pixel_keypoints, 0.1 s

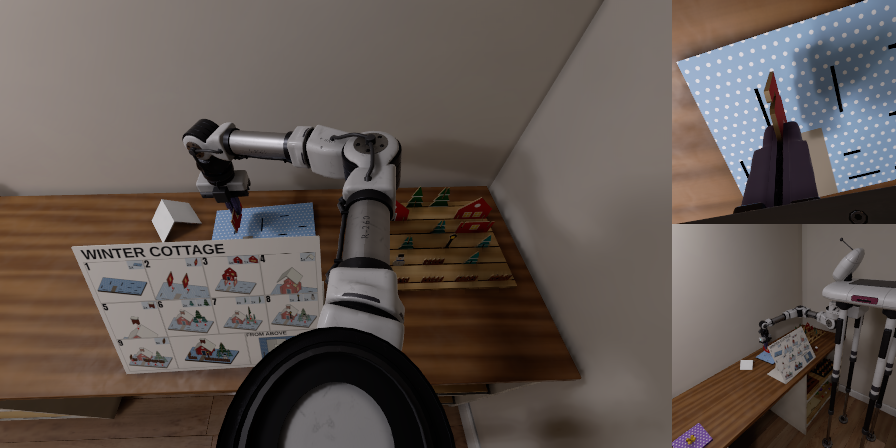R -270 -38 762, 0 61 79, 100 -5 3, 2. Base. Head 0 53. Camera 670, 0 -61 -80

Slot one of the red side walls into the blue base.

R380432512393481510398480510 B500500500
